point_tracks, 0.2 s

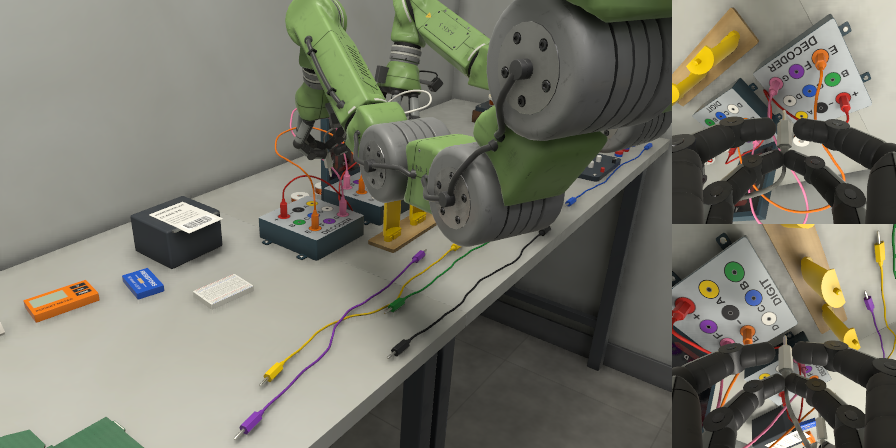R 104 -168 1261, -18 97 17, 37 23 -90, 12, tips 18 -14 131, 18 14 130, -18 8 144, -18 -7 144. L -14 -131 1142, 6 69 72, -97 22 -14, 12, tips 18 14 131, 18 -14 130, -18 -7 144, -18 7 144. Base. Camera 560, 0 -90 -43
0: (400.0, 77.2, 1.241)
1: (384.2, 137.4, 1.276)
2: (391.4, 139.2, 1.247)
3: (0.018, -0.014, 0.131)
4: (0.018, 0.014, 0.130)
5: (-0.018, 0.008, 0.144)
6: (-0.018, -0.007, 0.144)
10: (322.1, 93.6, 1.056)
11: (318.4, 151.6, 1.140)
12: (335.6, 147.9, 1.145)
13: (0.018, 0.014, 0.131)
14: (0.018, -0.014, 0.130)
15: (-0.018, -0.007, 0.144)
16: (-0.018, 0.007, 0.144)
base: (0.000, 0.000, 0.000)

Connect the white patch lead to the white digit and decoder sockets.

0: (398.8, 80.2, 1.251)
1: (381.6, 139.8, 1.280)
2: (390.9, 141.5, 1.254)
3: (0.018, -0.014, 0.130)
5: (-0.018, -0.001, 0.141)
6: (-0.018, 0.001, 0.140)
10: (326.6, 100.1, 1.069)
11: (320.4, 155.4, 1.156)
12: (337.5, 152.1, 1.161)
13: (0.018, 0.014, 0.130)
15: (-0.018, 0.001, 0.141)
16: (-0.018, -0.001, 0.140)
